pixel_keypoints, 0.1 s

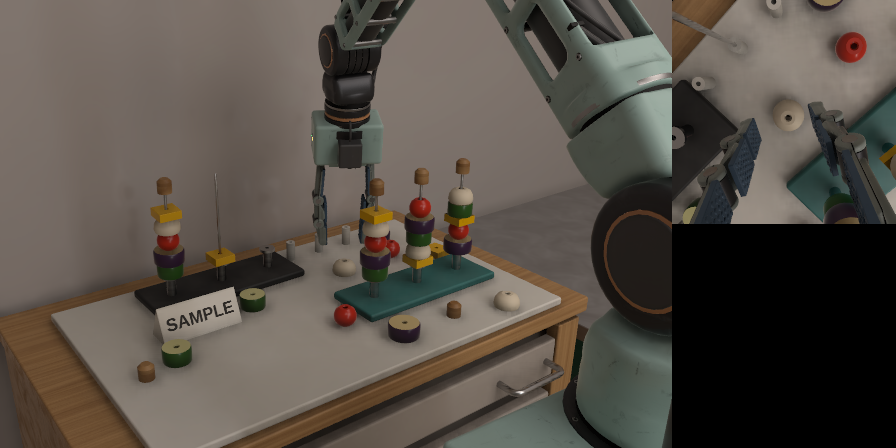R 11 7 1132, -2 85 53, 99 -4 10, 49. Base. Camera 517, 0 -93 -37

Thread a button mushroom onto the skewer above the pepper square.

R510420507485525507530523507 B500500500
